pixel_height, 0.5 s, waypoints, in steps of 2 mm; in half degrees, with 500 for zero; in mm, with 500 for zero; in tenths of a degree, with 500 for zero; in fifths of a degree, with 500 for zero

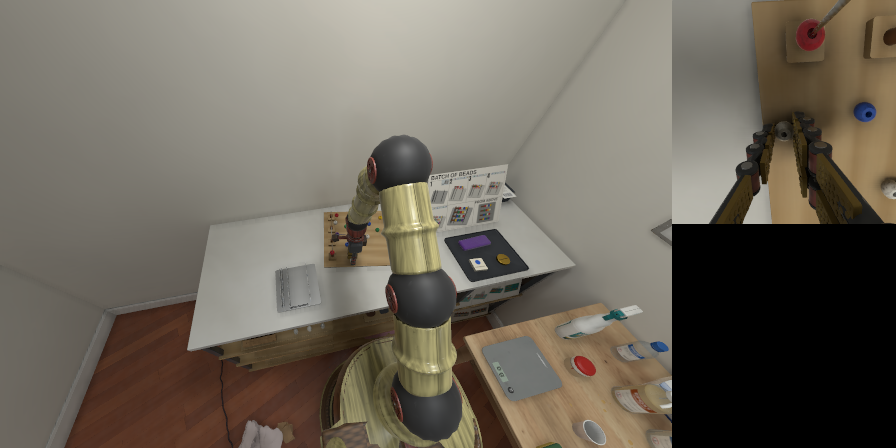R 79 895 524, 0 100 1, -3 -1 100, 20. Base. Head -11 51. Camera 1746, 0 77 63, 100 0 0

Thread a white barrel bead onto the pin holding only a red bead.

R350250456500501502496 B501500500
